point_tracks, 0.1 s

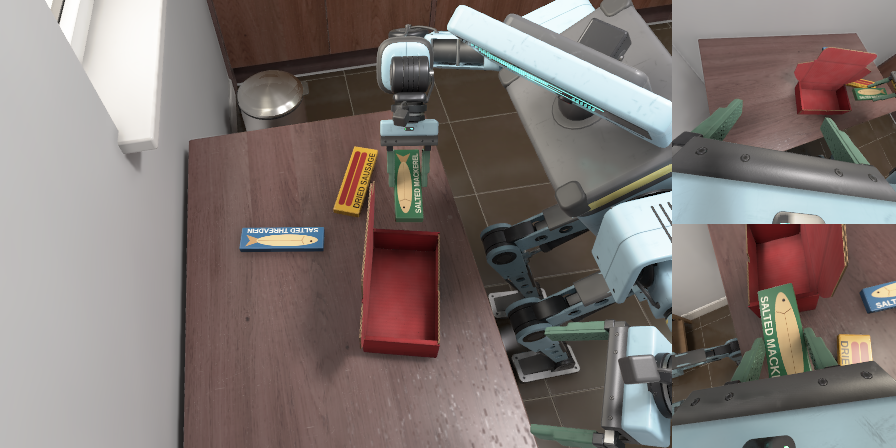R 146 -88 1093, 2 96 26, -100 0 7, 55. L 254 185 635, -64 18 75, 32 -82 47, 110. Base. Camera 974, -6 -56 -82
0: (407.7, 119.8, 1.062)
1: (425.5, 179.5, 1.091)
2: (388.5, 179.9, 1.096)
10: (661.2, 384.0, 0.545)
11: (557.2, 329.6, 0.666)
12: (542.6, 435.2, 0.604)
base: (0.000, 0.000, 0.000)

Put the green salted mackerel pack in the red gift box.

0: (414.7, 136.1, 1.025)
1: (431.5, 197.9, 1.053)
2: (394.3, 197.5, 1.059)
10: (661.3, 384.3, 0.545)
11: (557.4, 329.7, 0.666)
12: (542.7, 435.4, 0.604)
